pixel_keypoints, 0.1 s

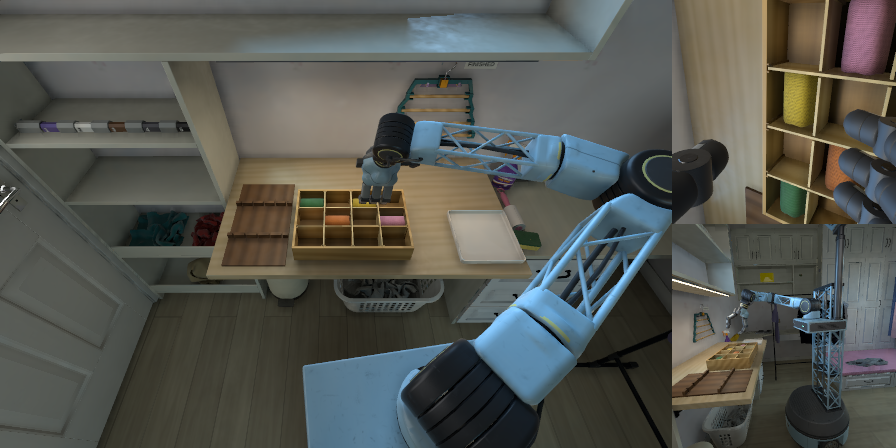R 111 -132 942, -6 20 98, -2 98 -20, 81, tips 0 -53 176, 30 51 178, 0 51 178, -30 51 178. Base. Camera 880, 0 -62 -78

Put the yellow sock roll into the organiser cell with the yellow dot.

R544415478536407479536460485t500500500i500500500m500499500r500500500 B500500500
